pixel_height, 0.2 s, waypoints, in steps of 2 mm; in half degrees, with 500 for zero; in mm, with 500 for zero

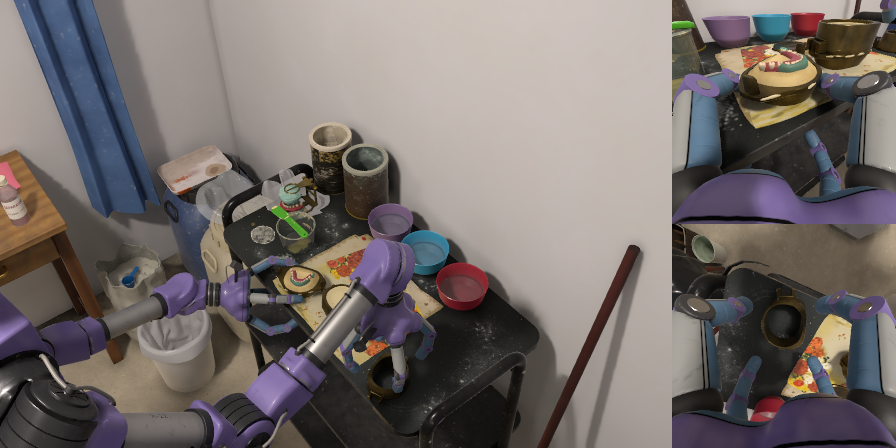R 30 1295 883, -1 99 -11, -22 11 97, 120, tips 0 -70 179, 70 0 179, 0 70 179, -70 0 179. L -191 1409 1156, 98 18 7, 17 -69 -70, 111, tips 0 69 179, 68 -3 179, 0 -62 178, -62 0 178. Camera 2176, -4 71 70, 100 6 0

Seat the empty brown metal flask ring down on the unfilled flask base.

R387361435500500500498t500501500i499500500m500500500r500500500 L293295383500500500497t500497500i495502500m500500500r500500500
